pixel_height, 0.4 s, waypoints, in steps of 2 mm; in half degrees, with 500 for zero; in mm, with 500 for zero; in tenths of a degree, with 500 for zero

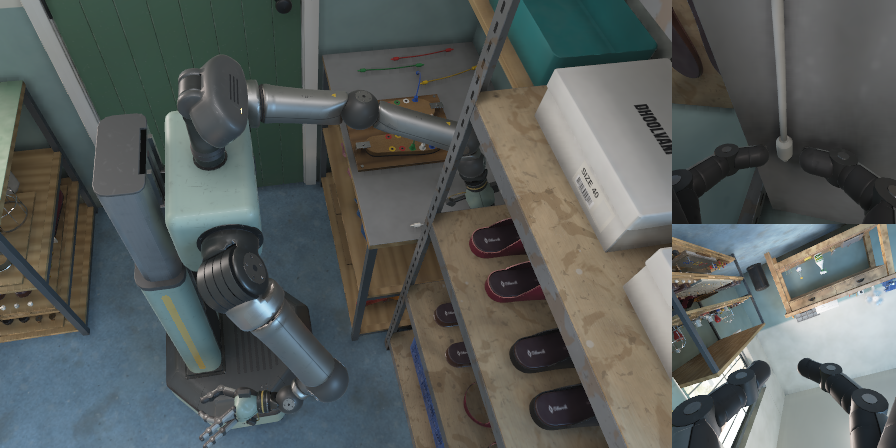R -296 1523 368, -99 7 -8, 5 -30 -95, 22, tips 0 -21 145, 23 103 129, 0 19 147, -23 103 129. L 500 1300 870, 41 91 -13, -4 16 99, 22, tips 0 21 129, 23 -102 129, 0 -19 131, -23 -103 129. Base. Camera 2089, 4 84 54, 100 -4 0

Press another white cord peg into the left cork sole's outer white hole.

R204406283500500500500t500500500i500500500m500500500r500500500 L484218390500500500501t500500500i500500500m500500500r500500501 B500500500
